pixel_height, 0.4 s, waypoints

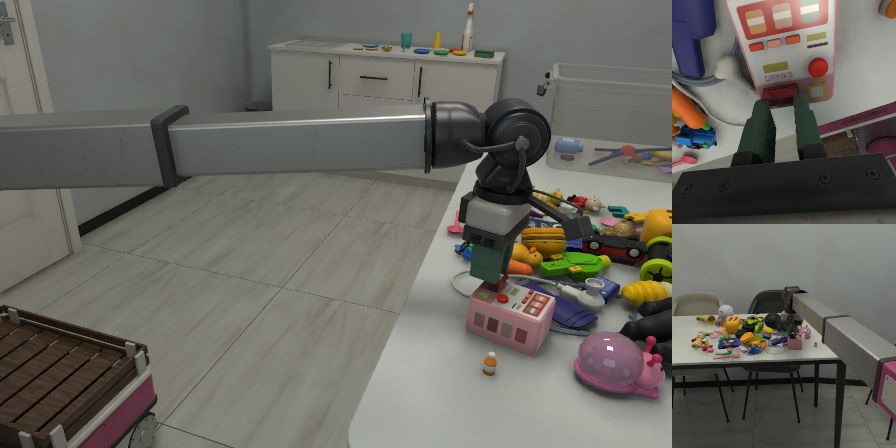R 213 343 608, -1 100 0, -60 0 -80, 21. Camera 423, 1 42 91, 100 -2 0

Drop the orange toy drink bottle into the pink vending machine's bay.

R489264082500500500500
